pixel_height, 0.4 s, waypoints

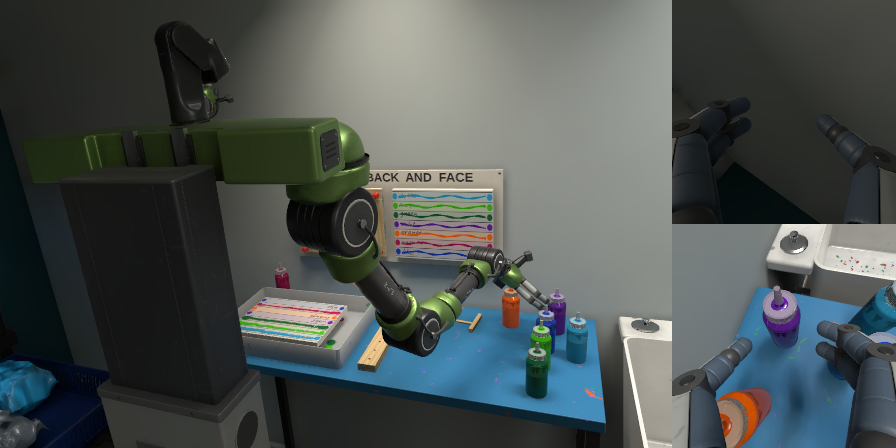R 506 690 1312, 73 68 -3, -4 0 -100, 64, tips 0 -41 146, 12 40 146, -12 40 146. L -404 30 1724, 4 -53 85, 2 85 53, 65, tips 0 41 145, 12 -41 146, -12 -41 146. Base. Camera 805, -3 30 95, 100 10 0

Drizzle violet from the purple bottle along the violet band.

R541298110500500500499t500500500i500500500m500500500 L211080775500500500501t500500500i500500500m500499500 B500500500
